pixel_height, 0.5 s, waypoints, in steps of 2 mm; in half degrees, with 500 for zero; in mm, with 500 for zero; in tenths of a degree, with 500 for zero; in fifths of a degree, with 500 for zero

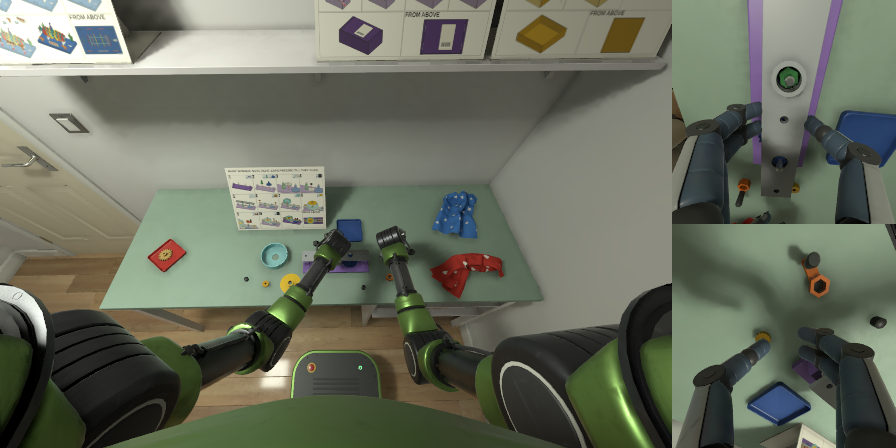R 219 908 436, 0 100 0, -60 0 -80, 30, tips 0 -24 145, 12 23 147, -12 23 146. L -1 919 433, 0 100 -1, -2 1 100, 42, tips 0 30 145, 12 -30 147, -12 -30 146. Base. Head 0 57. Camera 1795, 0 84 54, 100 0 0

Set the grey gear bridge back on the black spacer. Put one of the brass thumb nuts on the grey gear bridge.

R388253443500499500499t500500500i500500500m500500500 L335255432500500500486t500484495i500513497m500514496 B500500499
